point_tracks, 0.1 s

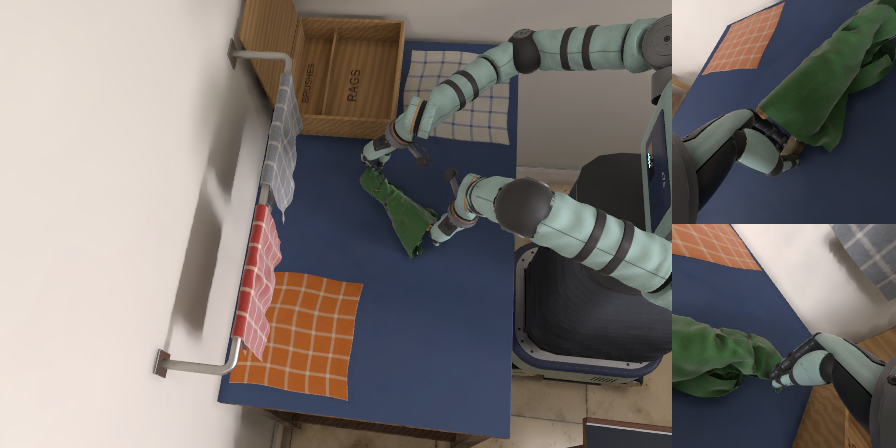R 96 -134 1457, 9 38 92, -99 9 7, 0, tips 10 33 106, 19 38 104, 5 45 107. L 246 14 1431, 21 6 98, 68 -73 -10, 5, tips 12 -28 104, 17 -47 104, 2 -46 104. Base. Camera 1364, -9 -38 -92
0: (374.4, 140.0, 1.347)
1: (380.5, 165.4, 1.457)
2: (372.0, 166.2, 1.458)
3: (0.010, 0.033, 0.106)
4: (0.019, 0.038, 0.104)
5: (0.005, 0.045, 0.107)
10: (439.8, 226.4, 1.314)
11: (446.1, 225.3, 1.429)
12: (438.4, 233.3, 1.432)
13: (0.012, -0.028, 0.104)
14: (0.017, -0.047, 0.104)
15: (0.002, -0.046, 0.104)
base: (0.000, 0.000, 0.000)

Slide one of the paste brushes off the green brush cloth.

0: (373.8, 139.7, 1.347)
1: (380.0, 165.1, 1.457)
2: (371.5, 165.9, 1.458)
3: (0.015, 0.058, 0.097)
4: (0.016, 0.027, 0.098)
5: (0.004, 0.034, 0.102)
10: (439.8, 226.4, 1.314)
11: (445.3, 226.1, 1.430)
12: (439.2, 232.4, 1.432)
13: (0.013, -0.048, 0.097)
14: (0.017, -0.038, 0.100)
15: (0.004, -0.037, 0.100)
